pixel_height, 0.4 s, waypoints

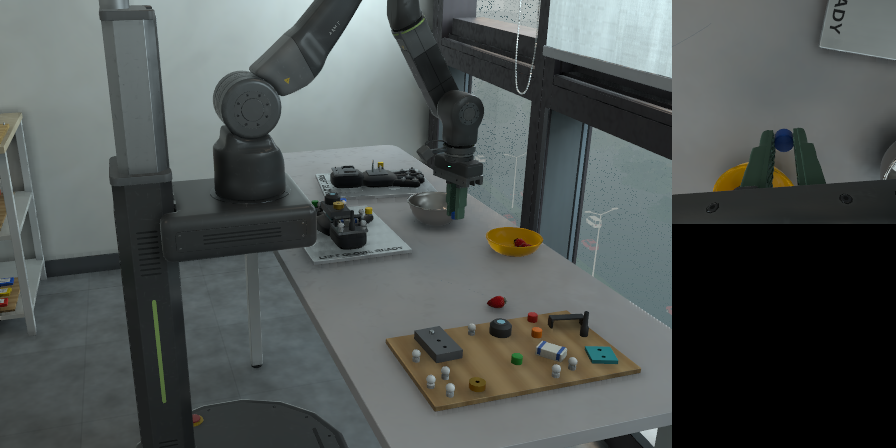R 260 536 1491, 0 100 -1, -51 1 86, 17. Base. Camera 637, 0 35 94, 100 0 0

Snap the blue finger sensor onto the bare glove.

R440188102500514500484 B500500500
